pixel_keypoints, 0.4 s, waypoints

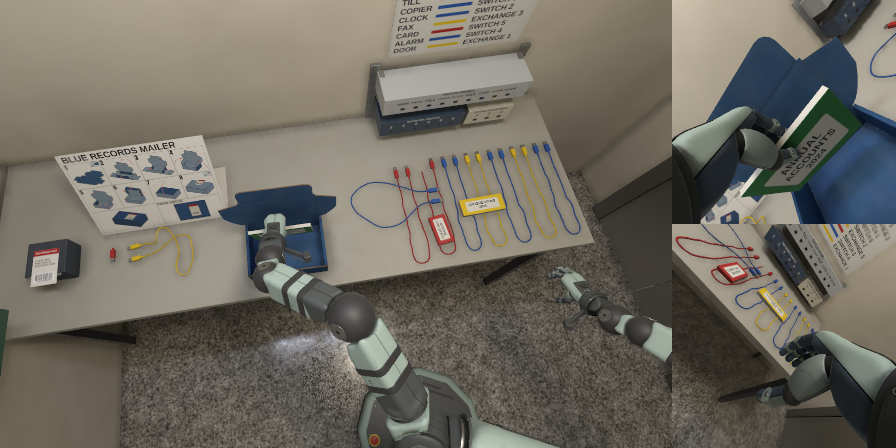R 623 182 1100, 0 29 96, -14 -95 28, 55, tips 13 6 105, 18 73 106, 3 74 105, -10 74 102. L -154 14 1104, -3 16 99, 9 98 -15, 4, tips 12 -29 105, 18 -46 105, 2 -46 105, -11 -46 102. Base. Camera 2084, 0 -35 -94

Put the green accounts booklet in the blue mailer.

R743586500723616499714573501t500500500i500500500m500500499r500500500 L440494504445506505445499503t503473488i498516493m501508496r500501500 B500500500
